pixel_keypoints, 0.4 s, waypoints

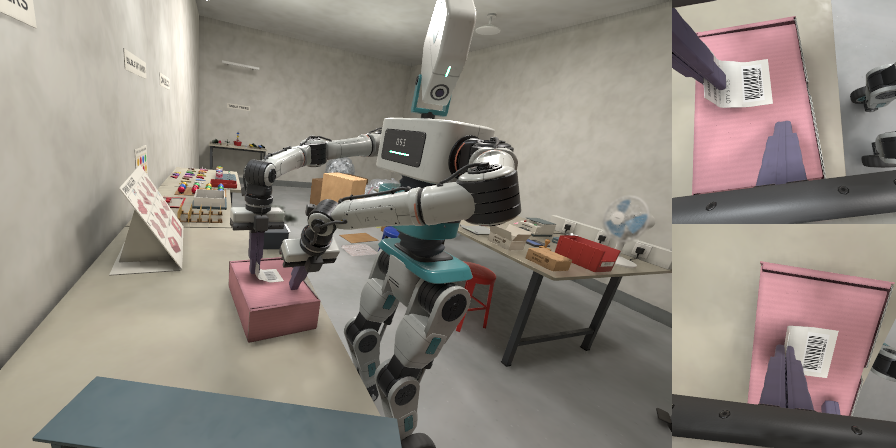R -221 120 827, -13 95 29, 88 -2 48, 0. L -109 157 801, -35 66 67, 88 -2 48, 0. Base. Camera 1236, 13 -95 -29

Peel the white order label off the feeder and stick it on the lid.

R422500500416564500423563500 L471549501461588501454589501 B500500500
